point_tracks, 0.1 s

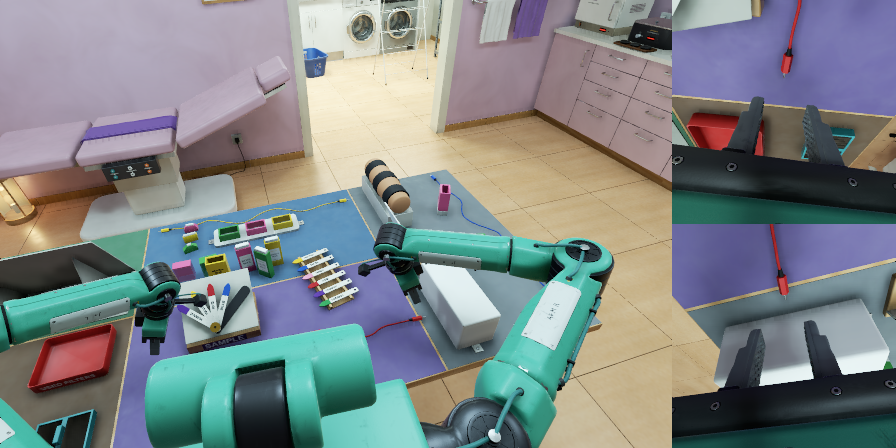R 206 184 1000, 37 68 63, -20 -61 77, 38. L -442 291 921, -29 78 55, 19 61 -77, 38. Base. Camera 1732, -5 -77 -63
0: (400.1, 264.5, 0.923)
1: (415.9, 299.9, 0.977)
2: (408.0, 283.7, 1.022)
10: (157.0, 309.1, 0.855)
11: (153.6, 351.3, 0.898)
12: (157.9, 331.2, 0.943)
base: (0.000, 0.000, 0.000)

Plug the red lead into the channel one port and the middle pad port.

0: (399.3, 278.1, 0.955)
1: (414.8, 311.3, 1.009)
2: (407.7, 295.8, 1.051)
10: (163.9, 322.5, 0.886)
11: (160.6, 362.0, 0.931)
12: (164.0, 343.0, 0.973)
